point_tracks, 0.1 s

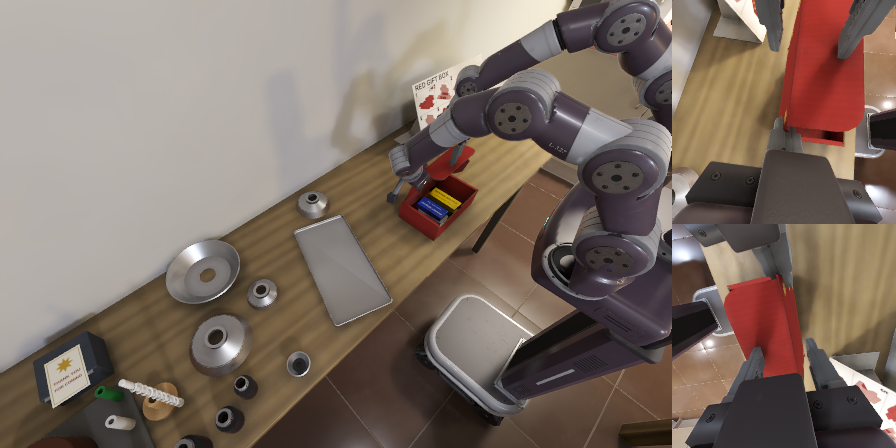R 325 -208 919, -1 61 79, -68 -59 44, 60. L 244 -132 930, 36 9 93, 67 67 -33, 4. Base. Camera 844, -1 -61 -79
0: (455.2, 119.2, 0.824)
1: (453.7, 160.7, 0.902)
2: (431.5, 147.8, 0.937)
10: (409.3, 170.1, 0.819)
11: (417.6, 182.4, 0.927)
12: (411.7, 177.5, 0.934)
base: (0.000, 0.000, 0.000)

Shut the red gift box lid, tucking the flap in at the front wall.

0: (455.0, 119.3, 0.825)
1: (453.5, 160.8, 0.902)
2: (431.3, 147.9, 0.938)
10: (409.4, 169.8, 0.820)
11: (416.9, 182.0, 0.928)
12: (411.8, 177.9, 0.935)
